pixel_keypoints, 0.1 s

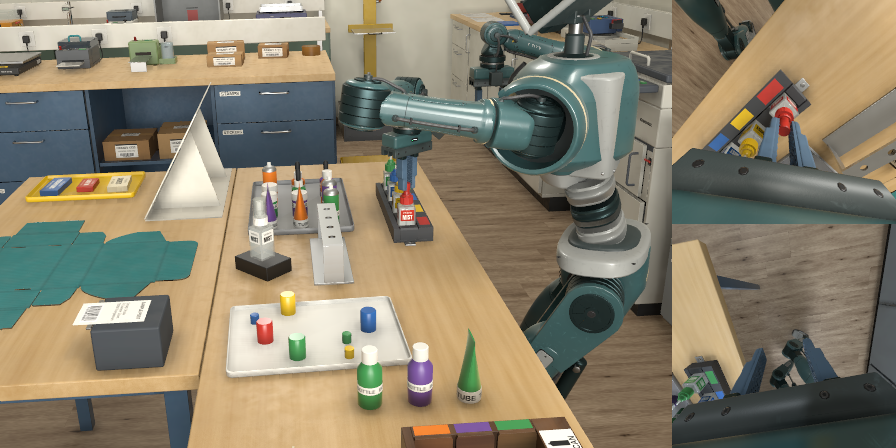R 421 -308 2048, 2 93 36, 99 -7 13, 52. L 159 -91 1683, 2 93 36, -79 24 -56, 15. Base. Camera 650, -2 -93 -36

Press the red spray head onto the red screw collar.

R654265500639332500664330500 L570362500561443498577436503 B500500500
